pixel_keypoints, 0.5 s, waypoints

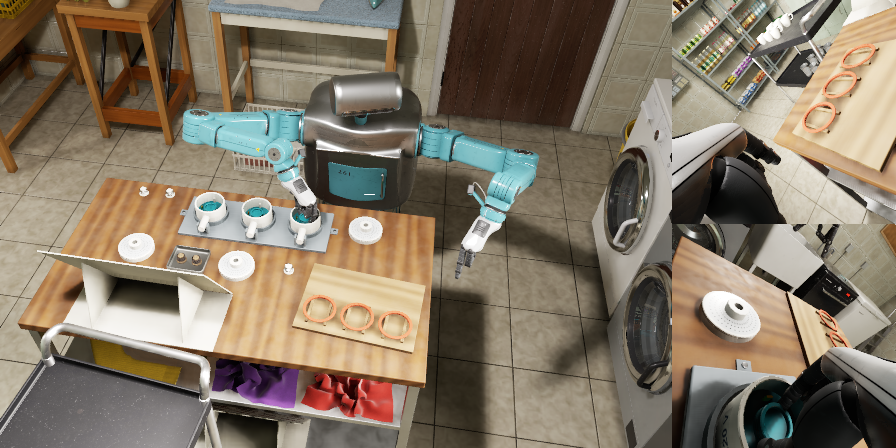R -92 -24 1920, -2 69 72, 64 56 -52, 20, tips 15 23 124, 15 70 125, 6 45 62. L 351 99 1679, -2 70 72, 56 -58 59, 71, tips 15 12 123, 15 -105 124, 7 -44 74. Base. Camera 1418, 2 -70 -72

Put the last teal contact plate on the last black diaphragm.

R469445501466484499471491503t503520495i503480494m500500500 L638508500638537501621571499t500500501i500500500m500500499 B500500500
